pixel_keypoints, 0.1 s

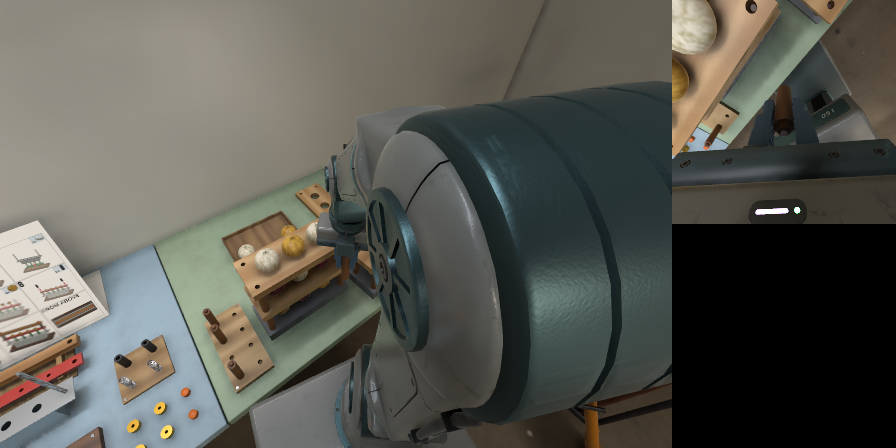R 21 81 608, -1 68 73, 99 11 -9, 18. Base. Camera 772, 0 -68 -73

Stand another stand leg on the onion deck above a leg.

R534475546523532540536535541 B500500500
